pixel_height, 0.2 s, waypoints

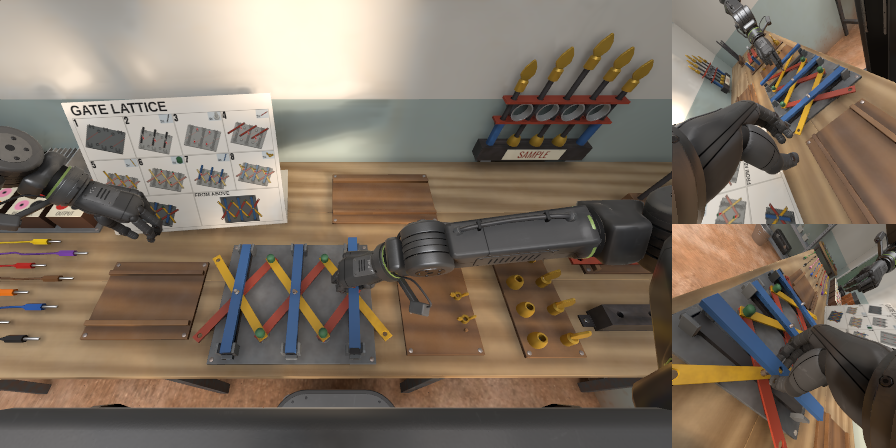R 35 536 224, 0 99 17, -100 0 0, 16, tips 13 25 104, 20 53 105, 5 53 105, -9 36 47, -18 35 43. L -361 448 288, 0 100 0, -100 0 0, 20, tips 13 -23 104, 20 -56 105, 6 -56 105, -8 -34 56, -18 -33 50. Base. Head 0 55. Camera 598, 0 82 57, 100 0 0

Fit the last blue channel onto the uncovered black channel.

R352286061500500501485t501513496i499495499m500494498r500500500l500500500 L141234150i500500500m500500500l500500500 B500500500
